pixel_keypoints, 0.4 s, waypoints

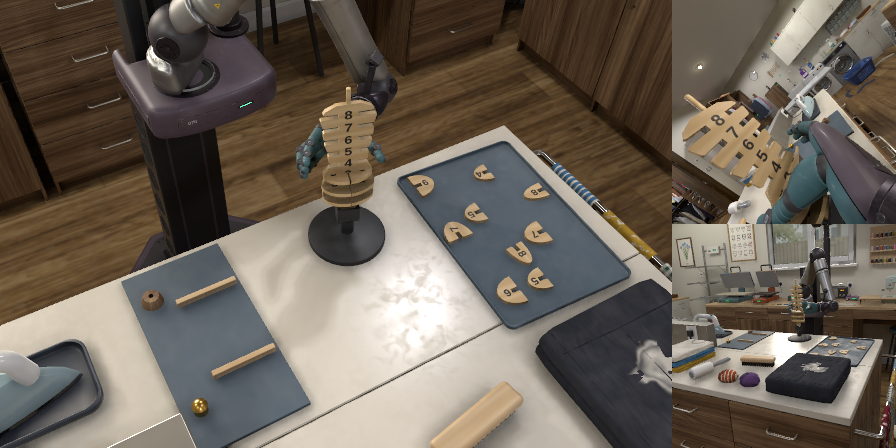R 13 -108 1254, 20 76 -62, -98 10 -19, 96, tips 15 -20 119, 21 114 119, 4 115 121, -12 115 117, -28 112 97. Base. Camera 1950, 1 -66 -75

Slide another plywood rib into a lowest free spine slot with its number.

R489318518533380519470388519t500500499i500500500m500500500r500500500l500499500 B500500500
